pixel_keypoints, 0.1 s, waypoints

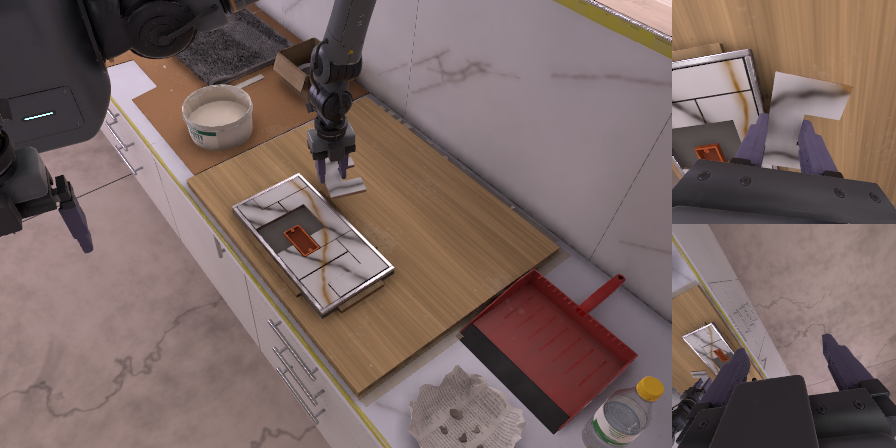R -334 31 622, 0 66 75, -92 30 -26, 94. L -9 -115 1271, 1 65 76, 96 -23 19, 39. Base. Camera 975, 0 -66 -76

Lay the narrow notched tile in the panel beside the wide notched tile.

R153425502 L470386472483450466462443482 B499500500
